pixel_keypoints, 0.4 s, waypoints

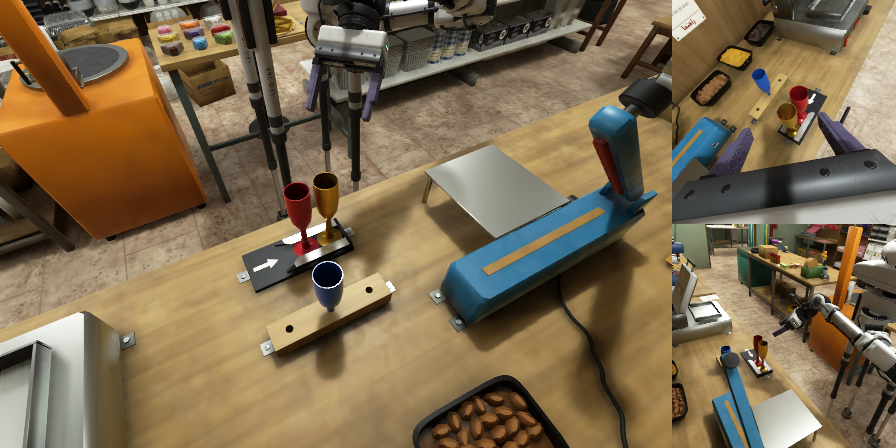R 4 -196 538, -23 97 11, -93 -25 25, 90. Base. Camera 572, -3 -64 -77

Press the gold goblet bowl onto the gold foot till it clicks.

R520207488533325489472309489
